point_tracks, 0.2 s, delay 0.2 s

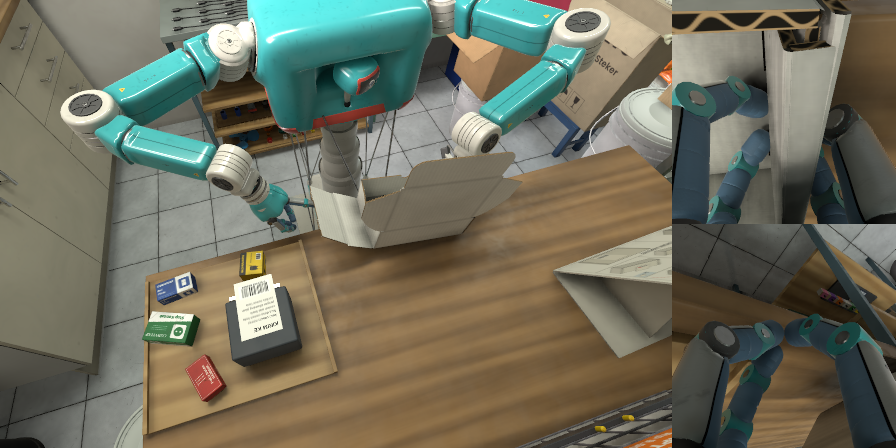R -105 -4 777, 44 47 76, 89 -32 -32, 94, tips 0 -10 123, 10 0 123, 0 97 107, -10 0 123. L 289 -39 804, 7 64 77, 52 -68 52, 11, tips 0 5 123, 19 0 118, 0 -19 120, -6 0 122. Base. Camera 1488, -4 -53 -85
0: (259.7, 194.2, 0.685)
1: (271.2, 228.7, 0.795)
2: (311.7, 213.3, 0.758)
3: (0.000, -0.010, 0.123)
4: (0.010, 0.000, 0.123)
5: (0.000, 0.097, 0.107)
6: (-0.010, 0.000, 0.123)
10: (463.7, 170.0, 0.712)
11: (454.2, 203.0, 0.812)
12: (450.1, 211.2, 0.796)
13: (0.000, 0.005, 0.123)
14: (0.019, 0.000, 0.118)
15: (0.000, -0.019, 0.120)
16: (-0.006, 0.000, 0.122)
base: (0.000, 0.000, 0.000)

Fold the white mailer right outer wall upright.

0: (295.0, 184.9, 0.636)
1: (286.5, 222.4, 0.743)
2: (335.8, 210.3, 0.733)
5: (0.000, 0.100, 0.105)
6: (-0.011, 0.000, 0.124)
10: (461.9, 172.1, 0.719)
11: (452.2, 205.7, 0.816)
12: (449.5, 211.0, 0.806)
13: (0.000, -0.021, 0.102)
14: (-0.004, 0.000, 0.105)
15: (0.000, 0.007, 0.102)
16: (0.029, 0.000, 0.090)
